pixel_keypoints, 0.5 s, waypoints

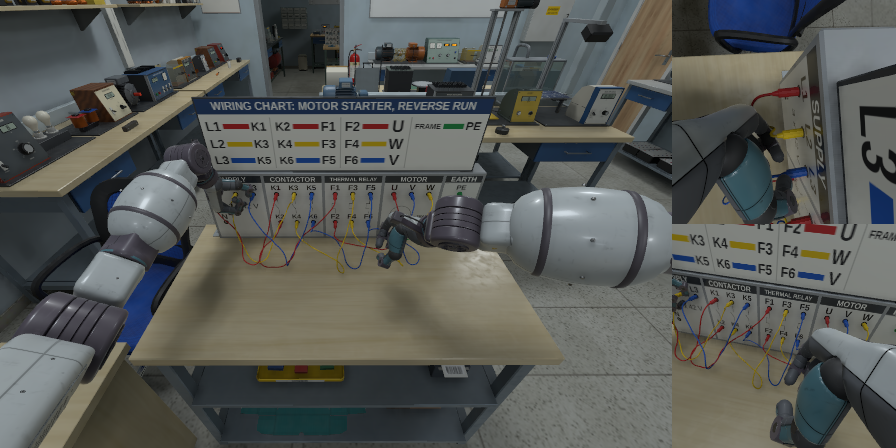R 108 75 718, -42 69 58, 8 -61 79, 13, tips 24 35 133, 26 82 136, 9 54 92. L -287 -78 946, 72 7 69, 52 -72 -46, 10, tips 24 -37 134, 26 -79 135, 9 -55 90. Base. Head 0 38. Camera 1519, 0 -79 -62

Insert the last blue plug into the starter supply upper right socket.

R568493498542551494541534503i500500500m500500500 L352454430394474417388484428t500502499i500498501m500501502 B500500500
